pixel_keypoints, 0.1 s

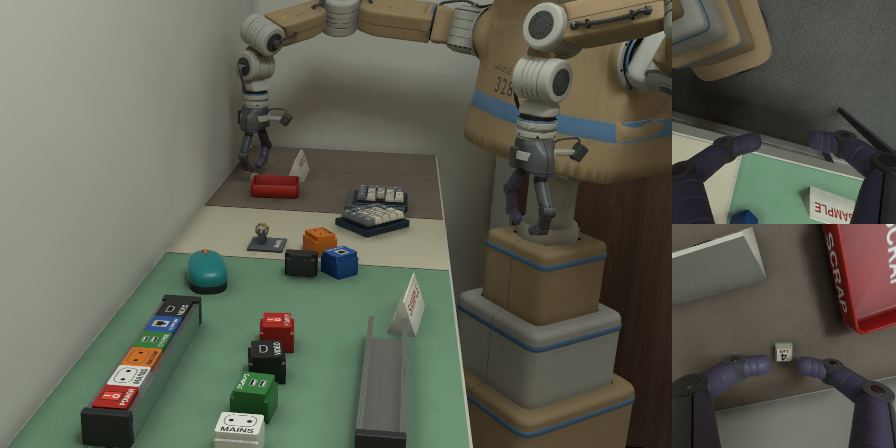R -183 -122 1855, -3 95 32, -37 29 -88, 21, tips 0 -19 130, 0 18 131. L 296 9 1284, -4 95 32, 25 32 -91, 39, tips 0 29 130, 0 -27 131. Base. Camera 1355, 4 -95 -32

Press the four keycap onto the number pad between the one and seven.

R419340500t500500500i500500500 L695396500694515502679499498t500500500i500500500
